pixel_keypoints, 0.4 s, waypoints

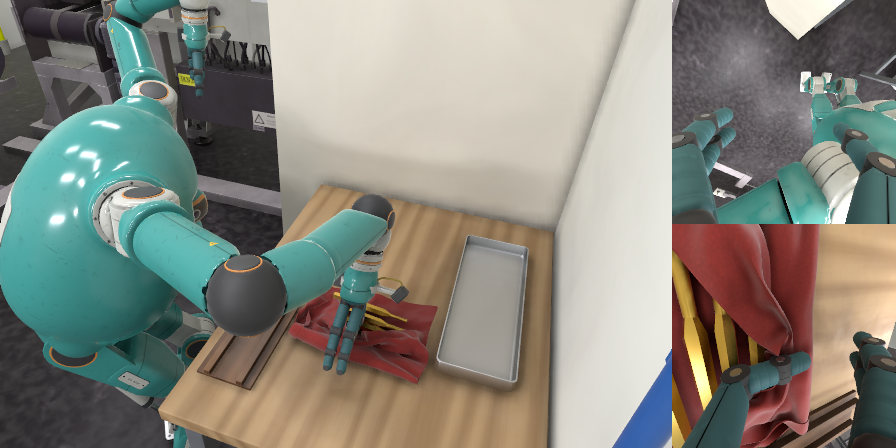R 23 211 877, -15 96 25, -32 19 -93, 46, tips 0 16 127, 12 80 144, -12 79 144. L -349 -359 1271, -10 81 57, 25 58 -78, 106, tips 0 62 145, 12 -61 146, -12 -61 146. Base. Camera 1583, 1 -80 -60

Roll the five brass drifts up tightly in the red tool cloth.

R516605469511688473497717465t500499502i500500500m500499500 L360215500363303498361274502t500501500i500501500m500500500 B500500500
